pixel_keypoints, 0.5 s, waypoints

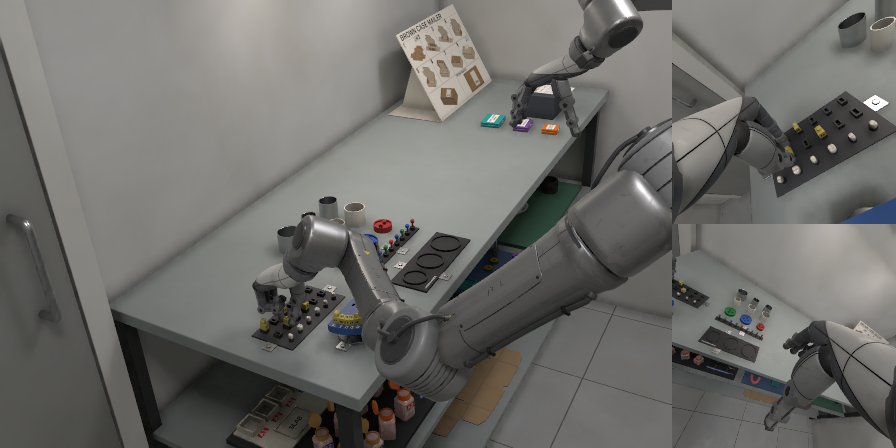R 399 -189 1387, 8 87 48, -72 -29 64, 104, tips 9 -10 133, 25 112 135, 7 113 135, -11 113 131. L -95 178 1381, 8 87 48, 85 20 -50, 1, tips 16 -37 135, 17 -63 136, 7 -47 78, -11 -43 69. Base. Camera 843, -8 -87 -48

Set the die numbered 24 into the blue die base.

R710260500 L441546492452628494446624492t501492498i501508497m500500494r500499494 B500500500
